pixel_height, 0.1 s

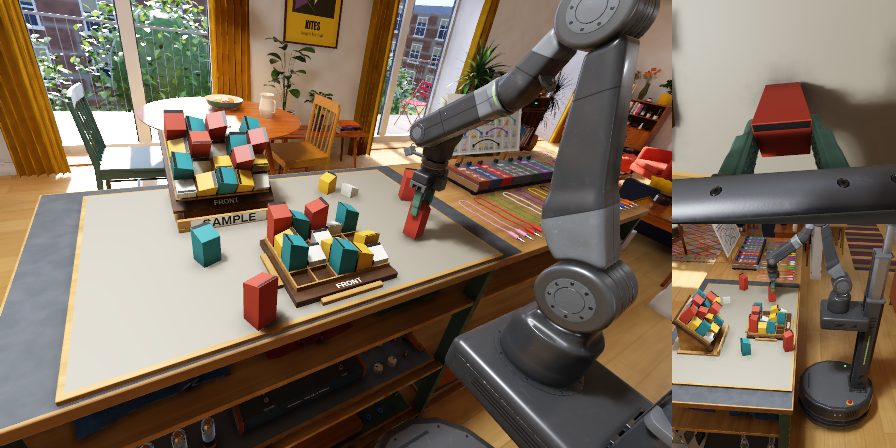R 300 408 815, 0 100 0, 72 0 69, 44. Base. Camera 515, 7 51 85, 99 -14 0

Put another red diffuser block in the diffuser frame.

R418200135500513500489 B500500500
